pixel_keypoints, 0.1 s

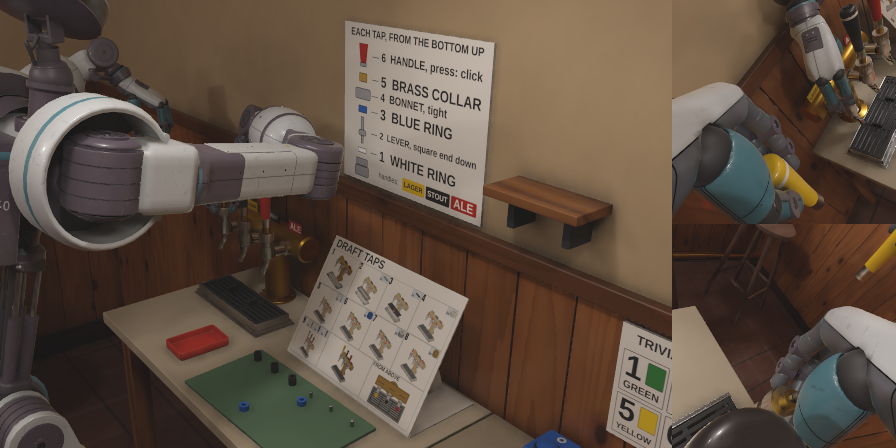R -298 -49 2012, 5 93 35, -93 -9 36, 29, tips 21 33 153, 34 82 155, 9 83 155. L -507 -236 2072, 0 93 37, -100 1 -4, 19, tips 22 -34 153, 35 -75 154, 9 -74 154. Camera 947, 0 -93 -37

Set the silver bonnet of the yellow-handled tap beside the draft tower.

R383403498393468499382467497t501512497i499493498m500494498 L312306500311370500320370500t504474492i497516494m499510496
